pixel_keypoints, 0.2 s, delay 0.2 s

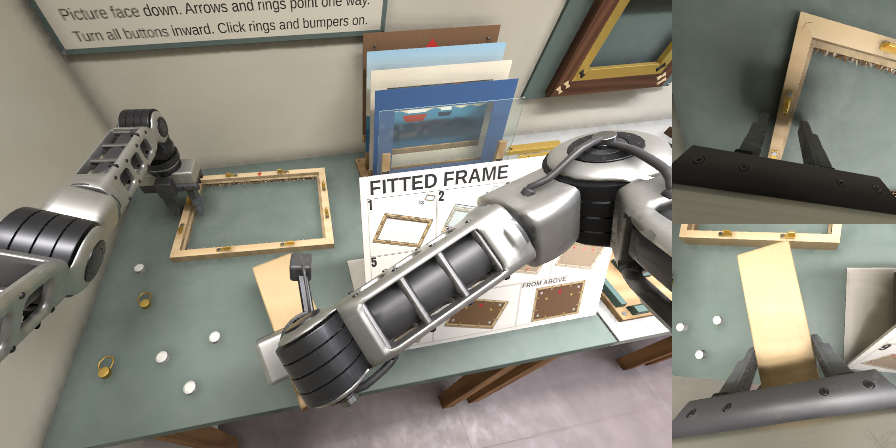R -51 162 451, -19 25 95, 90 -33 27, 71. L -340 -36 695, 0 64 76, 99 -8 7, 42. Base. Head 5 50. Camera 532, 0 -64 -77

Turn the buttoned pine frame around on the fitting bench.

R474675498438679502489644496 L332419511358478507348479511 B500500500
